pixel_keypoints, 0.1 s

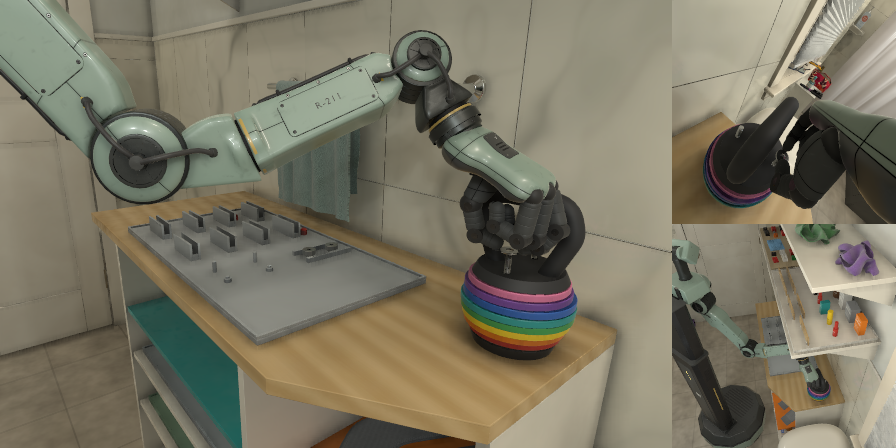R 222 38 582, 6 94 34, 77 18 -61, 7, tips 22 37 129, 24 73 131, 8 53 81, -13 49 72. Base. Camera 345, 1 -96 -29

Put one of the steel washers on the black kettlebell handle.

R678411502662545500680551504t500503499i500498499m500500500r500500500 B500500500
